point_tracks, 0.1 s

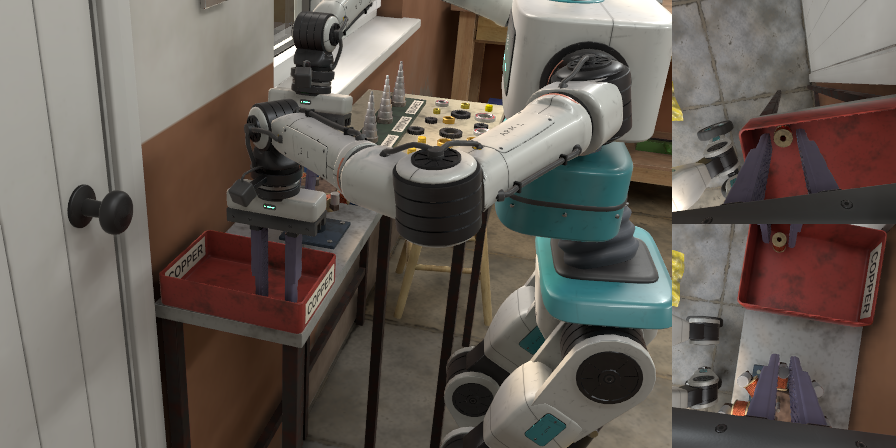R -56 -52 1248, -9 96 26, -95 -16 25, 14. L -86 103 1091, -3 90 44, -95 -17 27, 34. Base. Camera 619, 4 -90 -44
0: (307.6, 119.5, 1.217)
1: (311.0, 193.4, 1.244)
2: (291.9, 190.3, 1.253)
10: (275.5, 219.9, 1.038)
11: (258.4, 291.0, 1.098)
12: (292.8, 298.1, 1.084)
base: (0.000, 0.000, 0.000)

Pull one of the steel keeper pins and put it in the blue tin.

0: (307.9, 109.8, 1.211)
1: (307.6, 183.6, 1.240)
2: (295.8, 181.8, 1.245)
10: (275.9, 192.4, 1.023)
11: (258.6, 266.0, 1.083)
12: (293.5, 272.9, 1.069)
